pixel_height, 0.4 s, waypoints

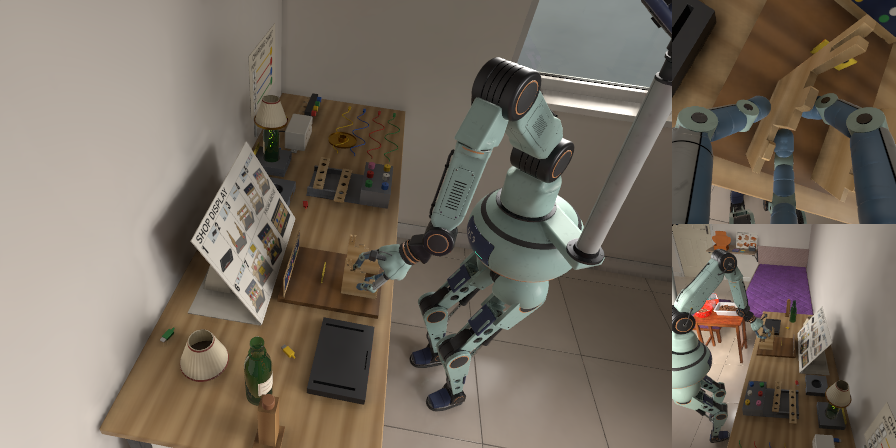R 148 896 805, -63 77 10, 15 -1 99, 27, tips 0 -21 146, 18 11 146, -18 11 146. Base. Camera 971, 6 66 75, 100 -9 0

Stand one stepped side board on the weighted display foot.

R361279071500500500501t500500500i500500500m500500500 B500500500
